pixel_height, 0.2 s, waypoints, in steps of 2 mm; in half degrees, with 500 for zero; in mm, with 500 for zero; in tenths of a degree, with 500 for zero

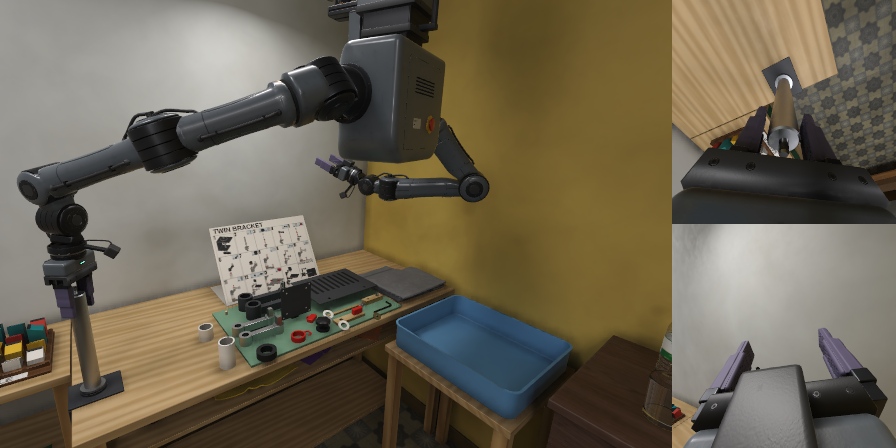R -37 108 1365, -81 -39 44, 50 -6 86, 94. L -584 401 708, -1 100 0, 2 0 -100, 48. Base. Camera 1394, 1 26 97, 100 -2 0

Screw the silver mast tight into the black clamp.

R325159643 L077306496501448500500 B500500500
